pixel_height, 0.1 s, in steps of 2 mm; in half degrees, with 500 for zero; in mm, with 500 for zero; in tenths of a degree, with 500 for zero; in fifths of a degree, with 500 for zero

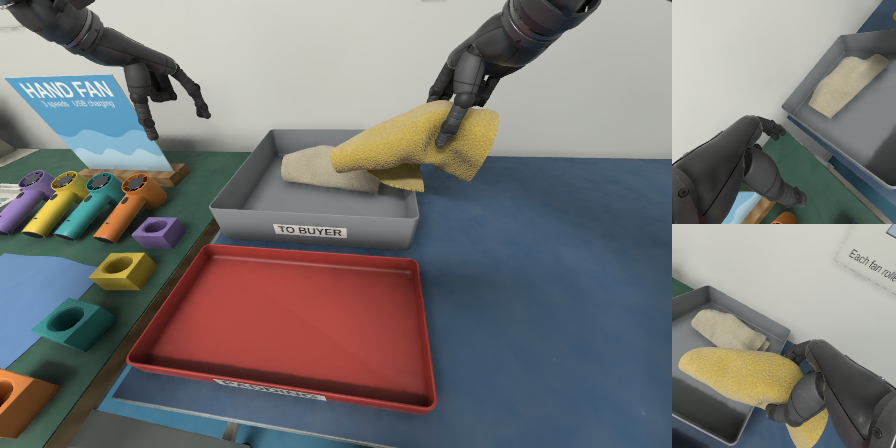R 144 148 356, -25 97 2, 10 0 100, 60, tips 16 9 124, 24 83 126, 5 83 125, -10 43 56, -22 41 51. L -293 148 438, 0 100 0, -45 0 -89, 90, tips 15 6 124, 23 -100 126, 6 -99 125, -10 -40 66, -22 -39 59. Base. Head 8 22. Camera 1115, -4 69 72, 100 5 0

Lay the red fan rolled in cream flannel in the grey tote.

R412126483501502504485t502542490i498479497m500478494r500500500l501499501 L178120484500500500499t500499500i500500500m500500500r500500500l500500500 B500500500
